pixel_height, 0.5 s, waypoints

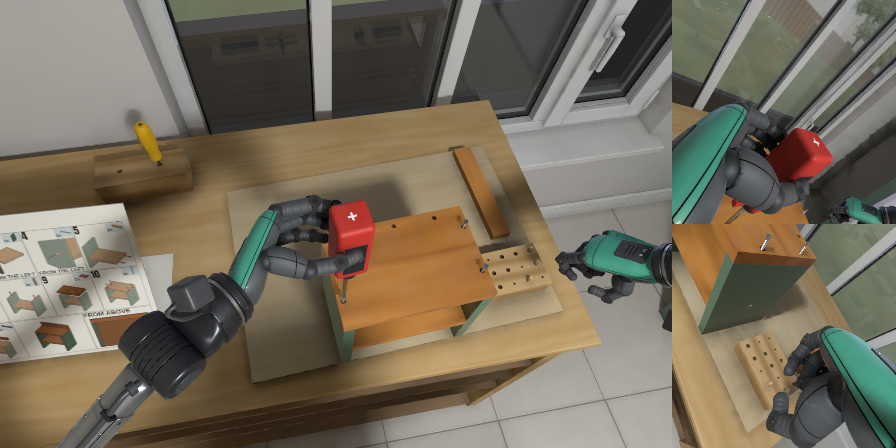R 401 692 288, 0 100 -1, -74 0 68, 10, tips 17 29 106, 18 65 108, 7 43 74, -10 41 66, -21 39 59. L 13 456 249, 95 24 19, 19 5 -98, 37, tips 20 -19 125, 21 -71 126, 4 -70 125, -13 -69 121, -28 -66 109. Base. Camera 880, 1 87 50, 100 -1 0

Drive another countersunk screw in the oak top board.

R579284188500500500501t500500500i500500500m500500500r500500499l500500500 L343235421499500500485t500482497i500511497m500506498r500502500l501501500 B500500500
